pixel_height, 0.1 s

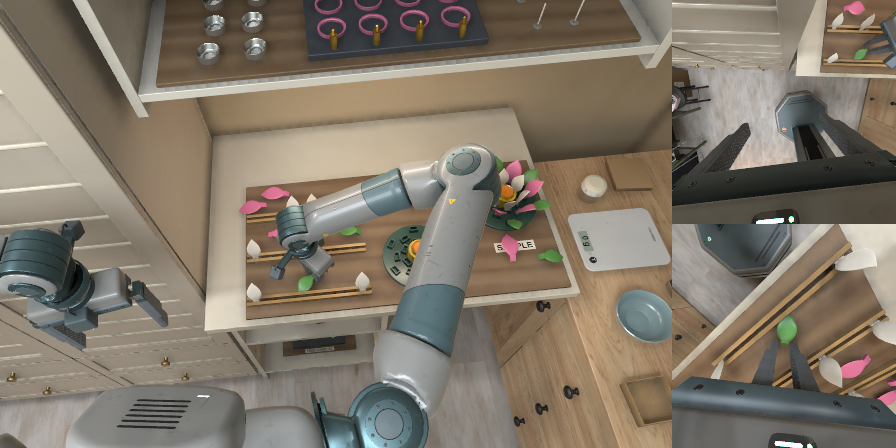R -97 1089 500, 6 99 8, -73 -1 69, 23. L -397 798 267, 0 100 0, 97 0 26, 128. Base. Camera 1120, -4 86 50, 100 4 0

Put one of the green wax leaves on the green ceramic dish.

R314272024500500500500 L121328322 B500500500
